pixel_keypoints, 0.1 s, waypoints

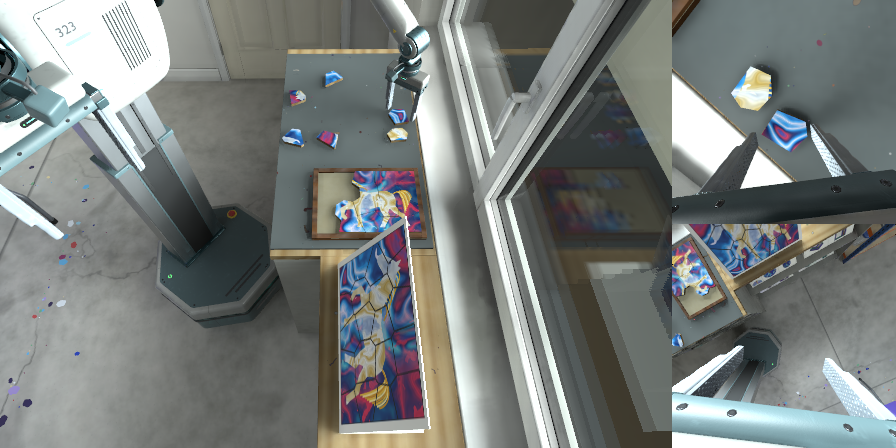R -334 -43 534, 0 50 87, -58 71 -40, 128. L 223 -389 1328, 0 50 87, -81 -51 30, 86. Base. Camera 1004, 0 -50 -87

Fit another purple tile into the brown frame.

R202363500301403500213510500 L568295511 B500501500
